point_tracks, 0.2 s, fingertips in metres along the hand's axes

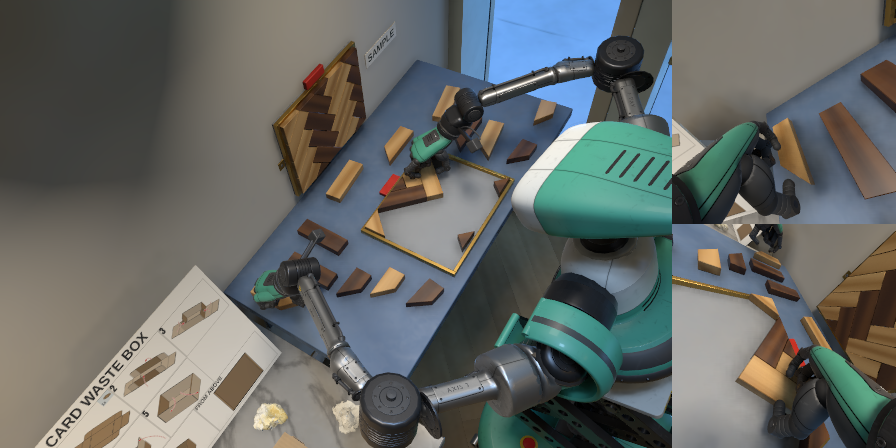R 233 -122 1493, 14 58 80, -97 23 1, 23, tips 17 20 107, 17 72 108, 6 45 63, -10 43 56, -22 42 51. L -116 171 1332, 20 59 78, 89 23 -40, 29, tips 16 -17 107, 16 -78 108, 6 -44 74, -10 -40 66, -21 -39 59. Base. Camera 1990, -14 -57 -81
0: (425.8, 142.0, 1.397)
1: (435.1, 172.9, 1.493)
2: (418.6, 176.8, 1.493)
3 thumb: (0.017, 0.020, 0.107)
4 index: (0.017, 0.072, 0.108)
5 middle: (0.006, 0.045, 0.063)
6 ring: (-0.010, 0.043, 0.056)
7 little: (-0.022, 0.042, 0.051)
10: (268.2, 270.7, 1.238)
11: (293.1, 301.7, 1.322)
12: (274.5, 295.6, 1.342)
13 thumb: (0.016, -0.017, 0.107)
14 index: (0.016, -0.078, 0.108)
15 middle: (0.006, -0.044, 0.074)
16 ring: (-0.010, -0.040, 0.066)
17 little: (-0.021, -0.039, 0.059)
base: (0.000, 0.000, 0.000)

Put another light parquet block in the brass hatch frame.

0: (425.6, 140.9, 1.394)
1: (435.7, 171.8, 1.490)
2: (417.7, 176.1, 1.490)
3 thumb: (0.017, 0.017, 0.107)
4 index: (0.016, 0.074, 0.108)
7 little: (-0.021, 0.041, 0.051)
10: (267.0, 270.1, 1.239)
11: (292.7, 298.0, 1.327)
12: (272.1, 296.7, 1.340)
13 thumb: (0.015, -0.016, 0.107)
14 index: (0.015, -0.079, 0.108)
